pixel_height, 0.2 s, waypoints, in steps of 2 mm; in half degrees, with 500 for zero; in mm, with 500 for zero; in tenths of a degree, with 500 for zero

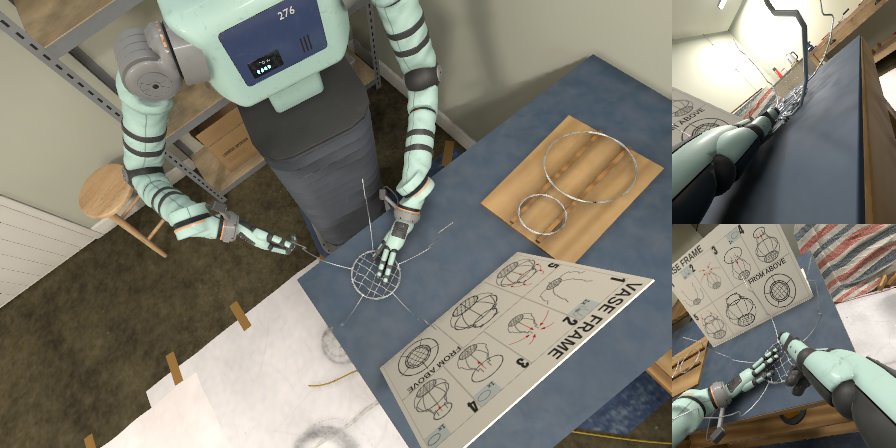R -239 660 265, 76 33 56, 35 52 -78, 0, tips 54 80 67, 19 67 88, 4 71 93. L -34 875 232, -22 91 -36, 27 41 87, 27, tips 47 -87 63, 22 -122 80, 4 -131 83. Base. Camera 1652, -19 92 35, 98 20 0

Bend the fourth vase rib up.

R303222506500500500500t500500500i500501500m500500500 L389256386503500499485t500500500i500505506m500507508 B500500500
